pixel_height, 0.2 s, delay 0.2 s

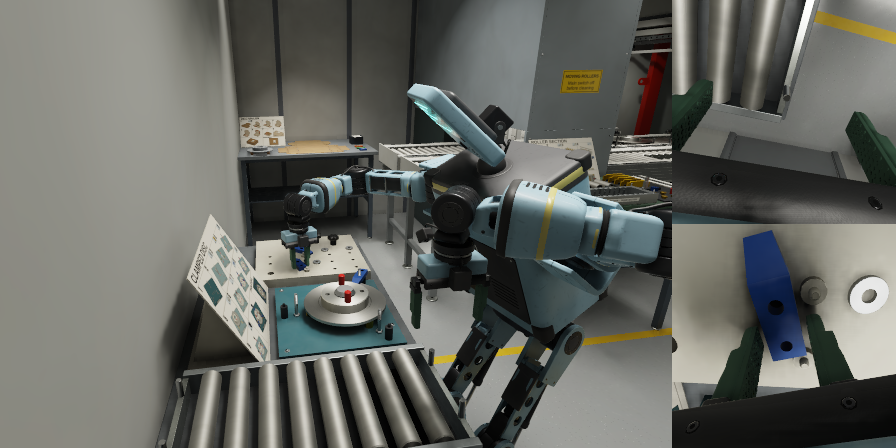R -127 605 1282, 0 100 0, 90 0 45, 37. L 200 423 662, 0 100 0, 98 0 18, 110. Base. Camera 622, 0 34 94, 100 1 0

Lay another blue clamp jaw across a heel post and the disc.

R299263016501500500477 L446316199 B500500500
